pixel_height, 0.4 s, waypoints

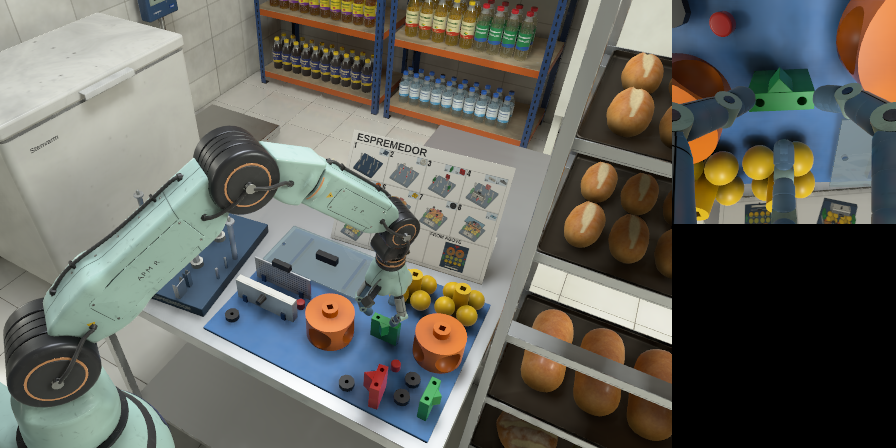R 111 914 761, 0 100 0, -48 0 88, 49, tips 0 -33 147, 29 16 147, -28 16 147. Base. Camera 1022, 0 66 75, 100 -1 0

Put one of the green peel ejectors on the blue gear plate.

R385311103500495500501t500500500i500500500m500500500 B500500500
